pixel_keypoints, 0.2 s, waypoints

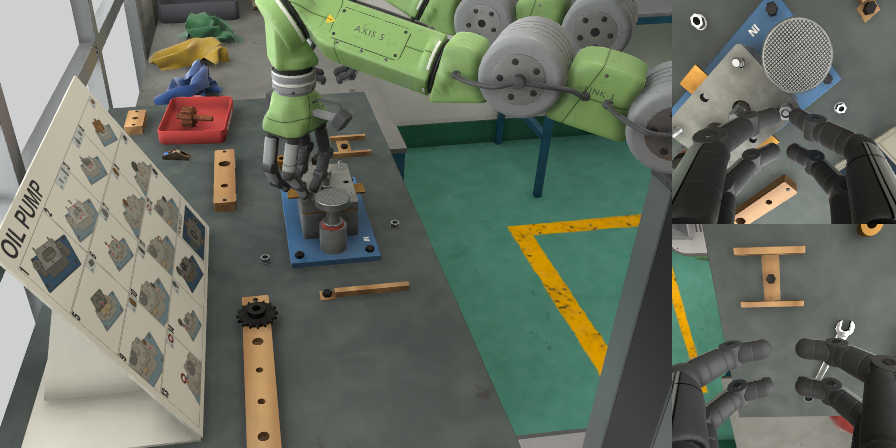R -11 -272 1340, 2 84 54, -99 9 -11, 18, tips 18 -17 131, 18 17 130, -18 17 130, -18 -17 130. L -54 -60 1042, 2 84 54, -59 44 -67, 7, tips 19 11 146, 18 -11 146, -18 -11 146, -18 11 146. Base. Camera 606, -2 -84 -54

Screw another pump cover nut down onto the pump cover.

R492192500505285500482287500t500500500i500499500m500500500r500500500 L456330494459448495462438494t500497501i500504501m500504501r500496501 B500500500
